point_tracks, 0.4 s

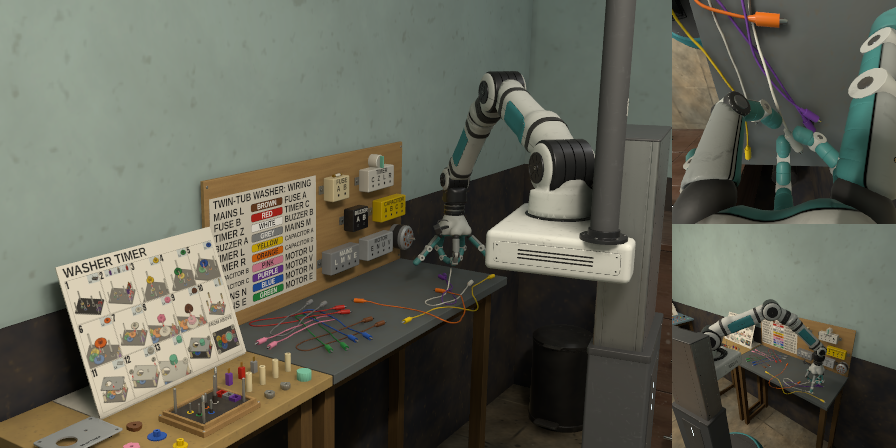R 344 119 2462, -1 99 16, -1 -16 99, 20, tips 0 -17 133, 112 -36 130, 12 14 133, -11 15 133, -112 -37 129. Base. Camera 721, 0 -97 -22
0: (452.8, 223.1, 2.443)
1: (452.7, 264.7, 2.443)
2: (450.7, 261.9, 2.482)
3: (0.000, -0.017, 0.133)
4: (0.112, -0.036, 0.130)
5: (0.012, 0.014, 0.133)
6: (-0.011, 0.015, 0.133)
7: (-0.112, -0.037, 0.129)
base: (0.000, 0.000, 0.000)

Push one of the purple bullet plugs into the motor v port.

0: (425.7, 223.8, 2.444)
1: (428.0, 264.7, 2.452)
2: (423.8, 263.2, 2.475)
4: (0.113, -0.037, 0.129)
5: (0.003, 0.013, 0.129)
6: (-0.002, 0.011, 0.128)
